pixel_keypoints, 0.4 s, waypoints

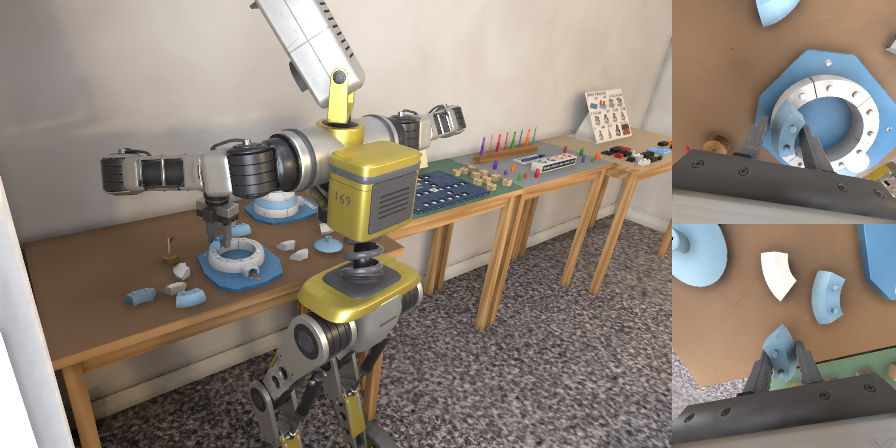R 56 -39 1562, -6 90 44, -55 -40 73, 32. L -332 47 1341, -6 89 45, 91 24 -35, 43. Base. Camera 701, 5 -90 -44

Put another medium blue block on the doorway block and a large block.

R494414457496471459490463457 L380459491391521491373513492 B500500500
